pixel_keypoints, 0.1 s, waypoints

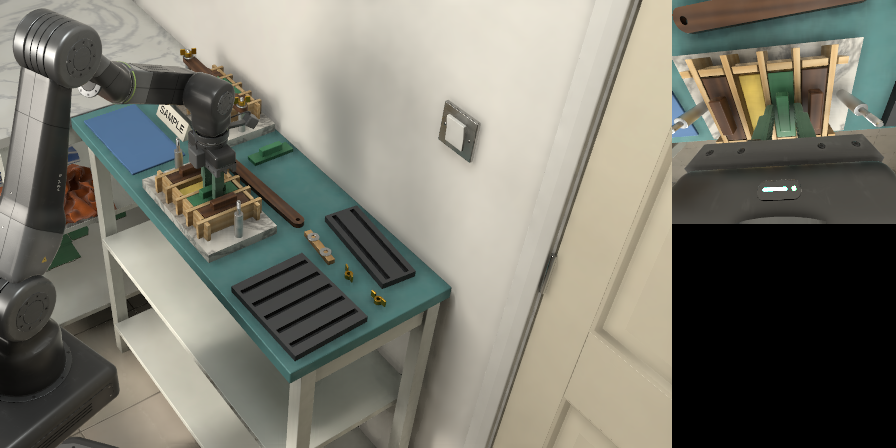R -255 -74 1799, -7 75 66, 60 56 -57, 28. Base. Camera 1234, 7 -74 -66

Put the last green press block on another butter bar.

R376370497371431497383450497 B500500500
